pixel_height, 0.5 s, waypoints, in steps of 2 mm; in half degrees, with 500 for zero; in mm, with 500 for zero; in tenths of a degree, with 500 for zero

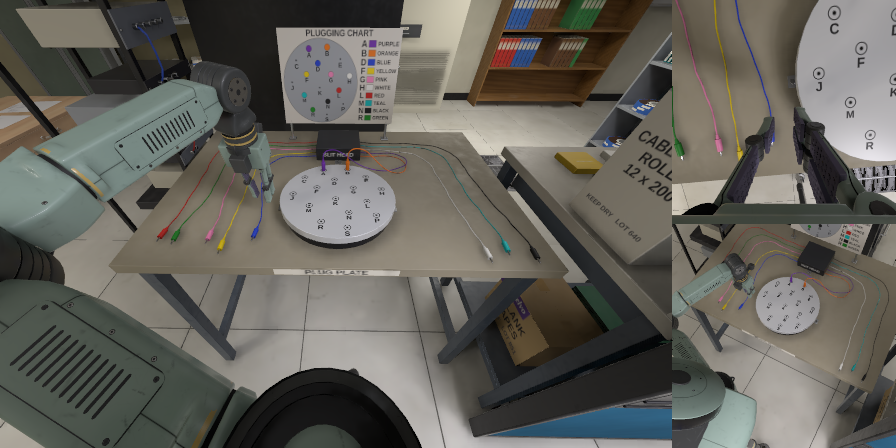R -182 373 485, 2 99 16, 99 -1 -11, 24. Base. Camera 1302, 0 71 70, 100 0 0

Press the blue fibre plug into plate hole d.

R249208451471490502500
